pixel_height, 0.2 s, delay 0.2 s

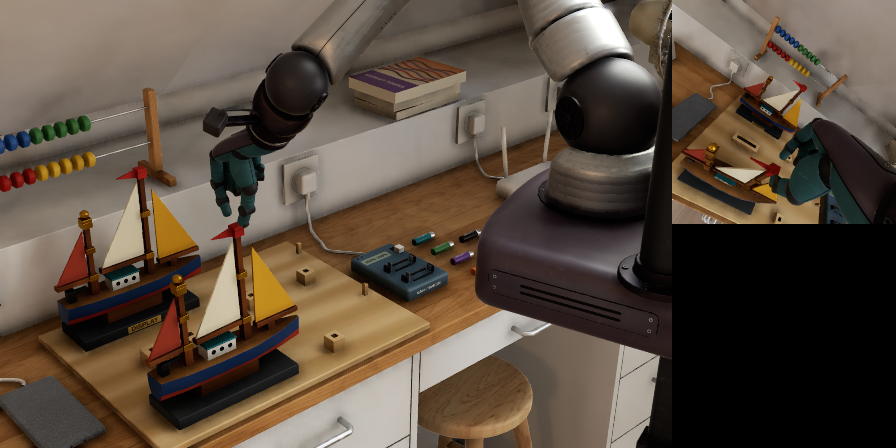R -143 604 1251, -4 100 -4, -64 0 77, 13, tips 15 27 125, 15 66 125, 7 43 74, -10 40 66, -22 39 60. Base. Camera 891, 0 45 90, 100 1 0

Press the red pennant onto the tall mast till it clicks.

R235223270500498501499i500499500m500500500r500500500l500500500 B500500500
